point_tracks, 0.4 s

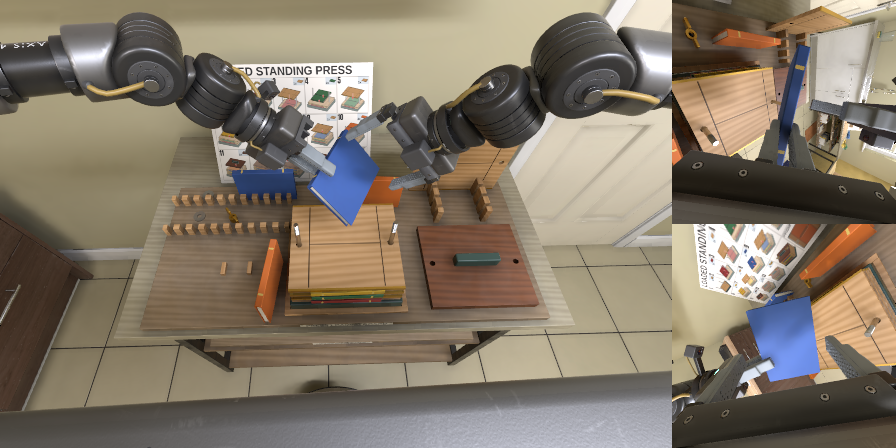R 68 -108 553, -64 15 75, 65 62 44, 110. L -21 -92 563, 72 42 55, 65 -15 -74, 14. Base. Camera 721, 0 -55 -84
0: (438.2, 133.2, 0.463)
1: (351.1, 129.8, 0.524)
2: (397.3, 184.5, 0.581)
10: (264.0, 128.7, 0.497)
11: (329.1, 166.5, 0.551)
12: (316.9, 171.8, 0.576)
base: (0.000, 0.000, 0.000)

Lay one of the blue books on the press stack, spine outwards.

0: (418.3, 141.7, 0.489)
1: (337.5, 137.3, 0.550)
2: (382.5, 189.5, 0.607)
10: (263.6, 129.2, 0.498)
11: (327.7, 167.2, 0.553)
12: (318.1, 171.4, 0.573)
